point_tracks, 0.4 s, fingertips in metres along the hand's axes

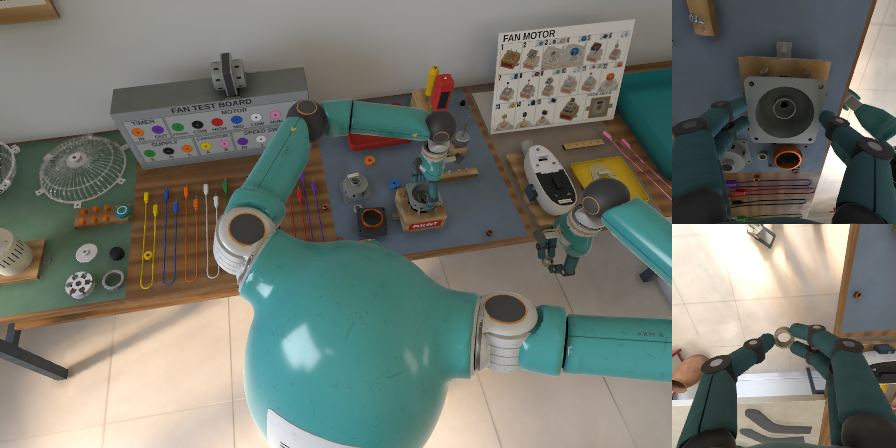R 470 78 963, 1 52 85, -15 -84 52, 16, tips 0 -19 145, 12 14 146, -12 14 146. L 237 -86 1179, 1 56 83, 16 81 -56, 77, tips 0 48 146, 12 -46 147, -12 -46 146. Base. Camera 1068, -1 -52 -85
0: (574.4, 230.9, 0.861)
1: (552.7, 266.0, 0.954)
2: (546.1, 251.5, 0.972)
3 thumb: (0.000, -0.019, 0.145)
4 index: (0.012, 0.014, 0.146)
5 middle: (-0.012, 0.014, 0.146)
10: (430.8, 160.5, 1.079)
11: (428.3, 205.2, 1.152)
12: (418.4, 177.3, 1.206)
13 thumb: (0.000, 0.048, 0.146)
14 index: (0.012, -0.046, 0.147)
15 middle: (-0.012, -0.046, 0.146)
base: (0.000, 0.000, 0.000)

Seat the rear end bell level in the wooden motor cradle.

0: (574.3, 230.9, 0.861)
1: (551.3, 262.9, 0.958)
2: (547.4, 254.5, 0.968)
3 thumb: (0.000, -0.016, 0.144)
4 index: (0.012, 0.013, 0.145)
5 middle: (-0.012, 0.011, 0.145)
10: (430.0, 163.0, 1.088)
11: (426.4, 204.9, 1.165)
12: (418.1, 181.3, 1.210)
13 thumb: (0.000, 0.034, 0.145)
14 index: (0.012, -0.035, 0.146)
15 middle: (-0.012, -0.034, 0.146)
